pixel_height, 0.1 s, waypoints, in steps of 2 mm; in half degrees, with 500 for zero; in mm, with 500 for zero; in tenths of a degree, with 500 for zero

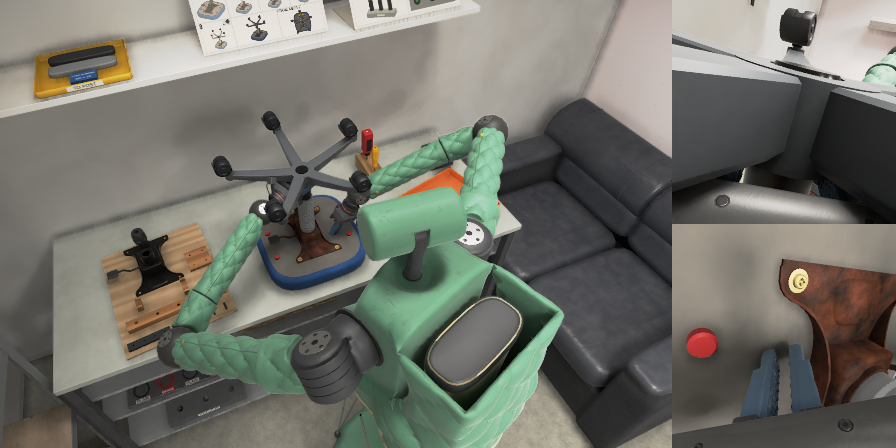R -45 1387 1224, -48 87 -15, -62 -45 -64, 11. L -131 1122 1241, 71 -6 71, 71 -1 -71, 49. Base. Camera 2251, -2 74 67, 100 3 0

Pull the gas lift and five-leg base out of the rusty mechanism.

R333232429500500499501 L306176571501481500490 B500500500
